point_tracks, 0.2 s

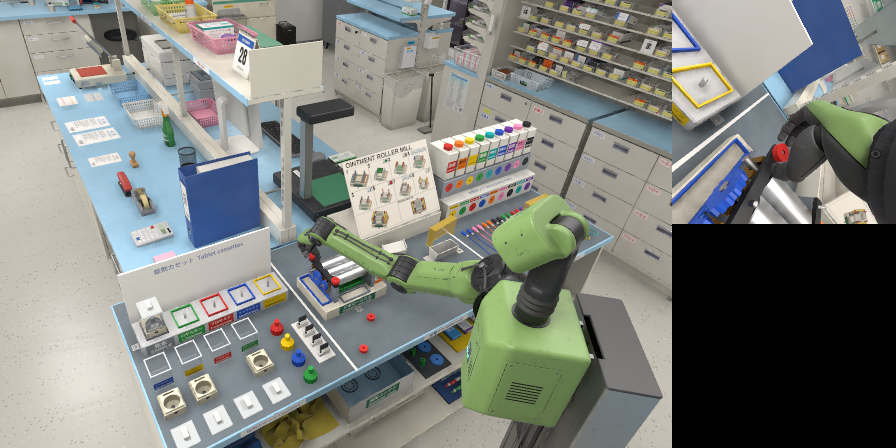R -81 107 1674, 19 65 74, -66 -47 58, 36, tips 15 22 124, 24 72 125, 7 72 125, -10 41 66. Base. Camera 1209, 5 -81 -58
0: (303.0, 232.1, 1.585)
1: (316.7, 258.3, 1.658)
2: (306.4, 250.1, 1.690)
3: (0.015, 0.022, 0.124)
4: (0.024, 0.072, 0.125)
5: (0.007, 0.072, 0.125)
6: (-0.010, 0.041, 0.066)
base: (0.000, 0.000, 0.000)

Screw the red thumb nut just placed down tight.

0: (303.0, 232.1, 1.585)
1: (314.6, 256.7, 1.664)
2: (308.2, 251.6, 1.684)
3: (0.015, 0.032, 0.124)
4: (0.024, 0.061, 0.125)
5: (0.007, 0.060, 0.125)
